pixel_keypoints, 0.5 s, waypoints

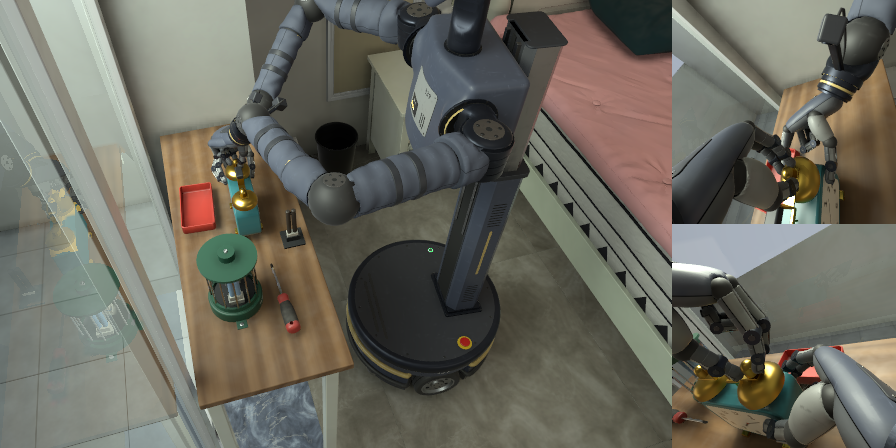R -254 -124 1455, 25 95 -19, -96 21 -19, 52, tips 16 13 124, 24 80 125, 7 80 125, -10 43 56, -22 42 51. L -249 -157 1395, -1 64 77, 77 49 -40, 11, tips 16 -32 124, 24 -59 125, 6 -58 126, -10 -42 56, -22 -42 51. Base. Camera 1124, 1 -64 -77

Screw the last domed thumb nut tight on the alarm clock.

R392364500412424499391432501t500530493i499486498m499485497r500500500l500500500 L393349501407403507391406494t500502500i500495500m500495500r500500502l501501502 B500500500
